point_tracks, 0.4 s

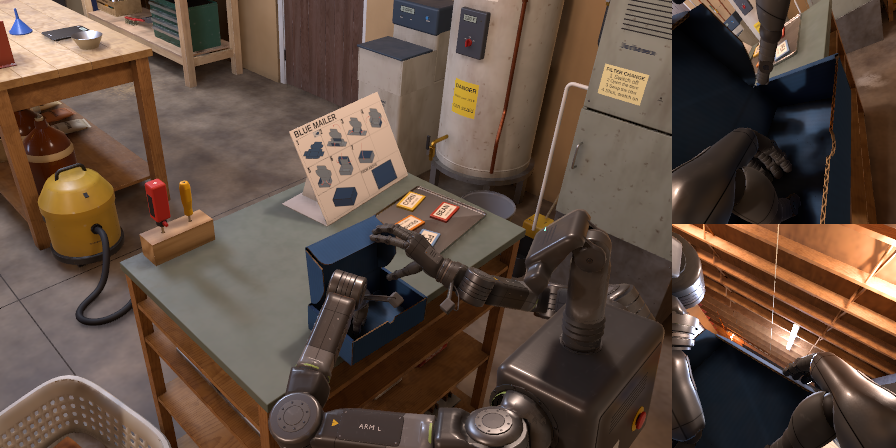R 112 75 1427, -82 9 57, -34 -87 -36, 96, tips 15 -12 123, 22 101 125, 4 106 125, -13 107 121, -27 101 104. L 54 242 1437, -2 83 55, -19 54 -82, 26, tips 14 -25 124, 21 -67 125, 4 -66 125, -13 -67 122, -28 -69 109. Base. Camera 1874, 2 -83 -55
0: (428.7, 251.9, 1.359)
1: (390.0, 275.6, 1.447)
2: (374.6, 233.6, 1.406)
3: (0.015, -0.012, 0.123)
4: (0.022, 0.101, 0.125)
5: (0.004, 0.106, 0.125)
6: (-0.013, 0.107, 0.121)
7: (-0.027, 0.101, 0.104)
10: (359.6, 285.8, 1.371)
11: (356.1, 331.8, 1.418)
12: (359.2, 318.6, 1.456)
13: (0.014, -0.025, 0.124)
14: (0.021, -0.067, 0.125)
15: (0.004, -0.066, 0.125)
16: (-0.013, -0.067, 0.122)
17: (-0.028, -0.069, 0.109)
base: (0.000, 0.000, 0.000)

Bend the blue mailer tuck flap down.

0: (427.0, 250.9, 1.363)
1: (391.5, 277.7, 1.453)
2: (373.0, 236.3, 1.416)
3: (0.016, -0.012, 0.123)
4: (0.020, 0.095, 0.126)
6: (-0.012, 0.107, 0.121)
7: (-0.028, 0.104, 0.102)
10: (359.4, 290.4, 1.377)
11: (355.9, 336.2, 1.423)
12: (358.7, 324.2, 1.459)
13: (0.017, -0.027, 0.125)
14: (0.021, -0.063, 0.125)
